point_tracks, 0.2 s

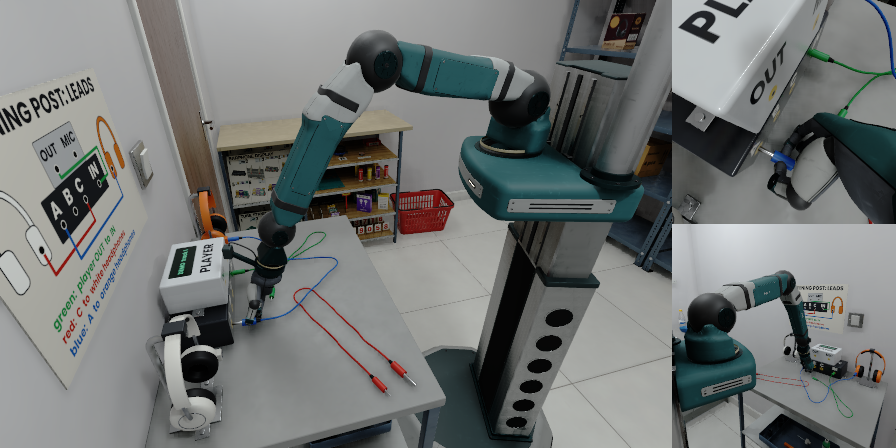R -190 226 759, -18 96 -21, -17 18 97, 2, tips 19 34 106, 20 58 107, 7 45 63. Base. Camera 594, -4 -86 -51
0: (261.0, 271.7, 0.784)
1: (248.3, 326.4, 0.748)
2: (249.0, 325.3, 0.770)
3: (0.019, 0.034, 0.106)
4: (0.020, 0.058, 0.107)
5: (0.007, 0.045, 0.063)
base: (0.000, 0.000, 0.000)

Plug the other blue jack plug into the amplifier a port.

0: (258.1, 271.6, 0.781)
1: (245.3, 326.4, 0.746)
2: (246.2, 325.4, 0.766)
3: (0.021, 0.048, 0.098)
4: (0.021, 0.045, 0.099)
